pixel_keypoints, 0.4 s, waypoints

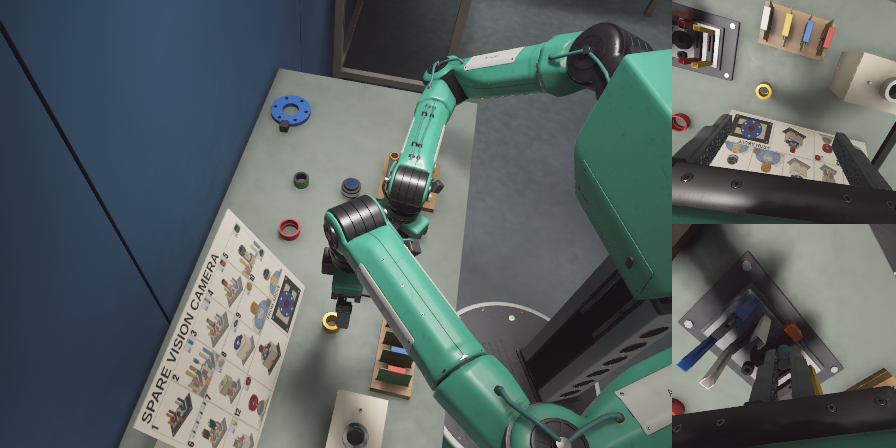R 137 42 1215, -3 56 83, 74 57 -36, 13. L 20 117 930, -4 56 83, -14 82 -56, 110. Base. Camera 1115, 3 -55 -83

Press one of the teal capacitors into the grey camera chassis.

R565485508554526506561533510 L514547500
